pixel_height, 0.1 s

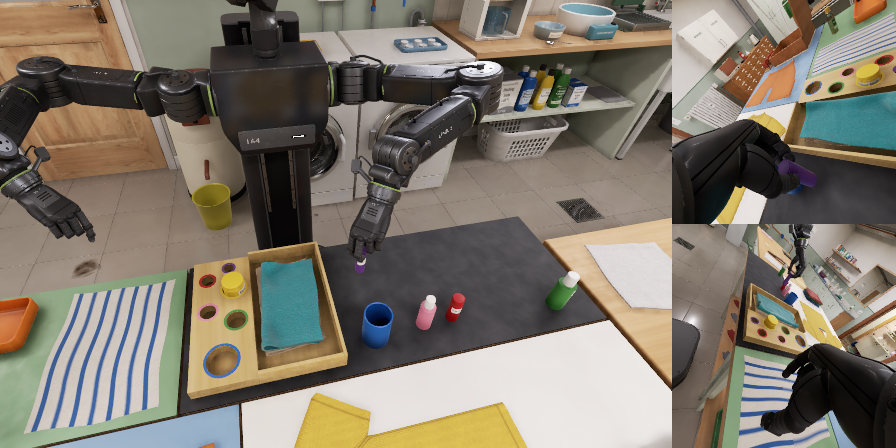R -520 543 538, 0 100 0, 93 0 -37, 33, tips 13 8 104, 13 70 105, 6 37 62, -8 34 55, -18 33 50. L 59 549 502, 0 100 0, 49 0 87, 12, tips 13 -25 105, 20 -50 105, 4 -49 106, -9 -36 47, -18 -35 43. Base. Camera 715, 1 69 73, 100 -2 0

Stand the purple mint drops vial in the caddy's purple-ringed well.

R078232172500500500499t500499500i500500500m500500500l500500500 L327247159501517501488t501484495i498507498m500509496r500500500l500500500 B500500500
